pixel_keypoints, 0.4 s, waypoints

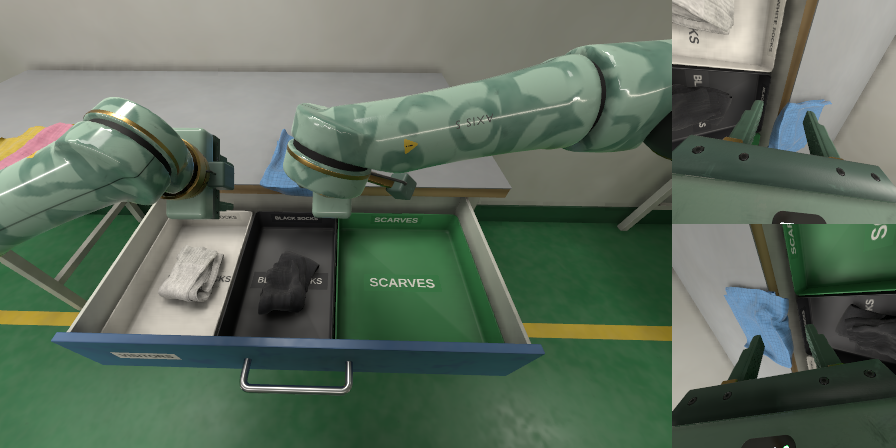R -5 -62 451, -1 2 100, -2 100 -2, 56. L -183 -62 451, 0 0 100, 1 -100 0, 55. Base. Head 0 48. Camera 516, 0 -67 -74

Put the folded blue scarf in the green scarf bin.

R495420501495408501494477501 L348423502388409502388476501 B500464500
